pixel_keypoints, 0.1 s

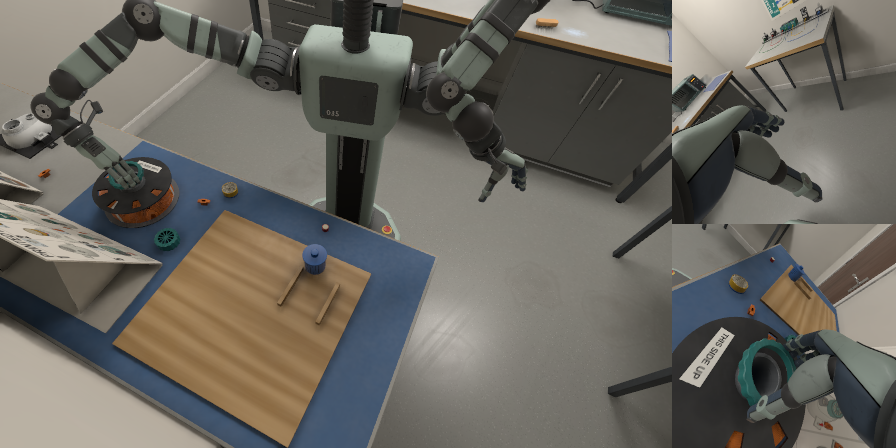R -548 -129 936, 3 53 85, 82 47 -33, 79, tips 13 -7 104, 18 85 105, 3 83 105, -11 78 102. L 358 -69 780, 8 78 63, -93 28 -22, 81, tips 13 10 103, 18 -89 104, 3 -89 105, -11 -90 102. Base. Camera 1631, 2 -57 -82

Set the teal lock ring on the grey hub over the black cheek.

R265370502278415494302432506t500524503i499485502m500491500r500499500 L676374500 B500500500
